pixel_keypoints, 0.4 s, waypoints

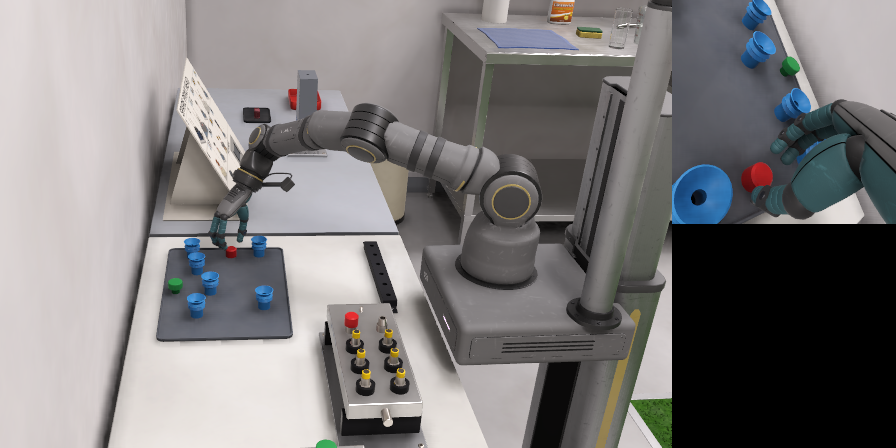R -218 35 1628, -6 89 45, -71 28 -65, 31, tips 13 17 105, 20 61 105, 6 61 105. Base. Camera 812, 5 -89 -45

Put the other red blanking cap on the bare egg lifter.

R395457505402530503388539508t499508500i500493500m500493500 B500500500
